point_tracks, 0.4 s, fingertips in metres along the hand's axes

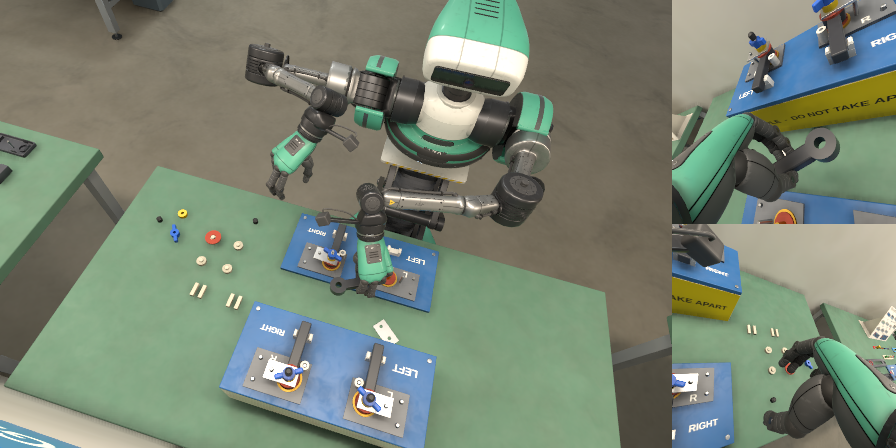R -103 -92 934, -9 53 84, -78 49 -39, 60, tips 15 9 124, 24 85 125, 6 85 125, -10 40 66, -21 39 60. L 59 138 917, -9 51 85, -21 -85 49, 17, tips 15 -30 124, 24 -61 125, 6 -62 125, -10 -43 56, -22 -41 51. Base. Camera 990, 8 -52 -85
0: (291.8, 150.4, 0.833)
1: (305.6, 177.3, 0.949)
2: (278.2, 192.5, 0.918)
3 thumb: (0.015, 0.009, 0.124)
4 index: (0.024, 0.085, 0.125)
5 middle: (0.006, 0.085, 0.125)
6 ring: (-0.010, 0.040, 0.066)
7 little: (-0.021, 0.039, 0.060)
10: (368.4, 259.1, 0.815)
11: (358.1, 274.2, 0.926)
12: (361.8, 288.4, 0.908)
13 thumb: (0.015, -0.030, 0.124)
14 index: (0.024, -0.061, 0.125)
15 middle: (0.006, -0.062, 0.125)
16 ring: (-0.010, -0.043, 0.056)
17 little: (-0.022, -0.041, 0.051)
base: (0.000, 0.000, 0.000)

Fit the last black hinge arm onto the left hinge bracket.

0: (247.0, 153.0, 0.878)
1: (268.7, 178.8, 0.995)
2: (234.6, 191.6, 0.965)
3 thumb: (0.015, 0.003, 0.124)
4 index: (0.024, 0.090, 0.125)
5 middle: (0.006, 0.090, 0.125)
10: (391.2, 243.5, 0.839)
11: (377.9, 263.4, 0.945)
12: (383.9, 270.1, 0.937)
13 thumb: (0.019, -0.053, 0.116)
14 index: (0.022, -0.049, 0.121)
15 middle: (0.006, -0.053, 0.122)
16 ring: (-0.011, -0.043, 0.055)
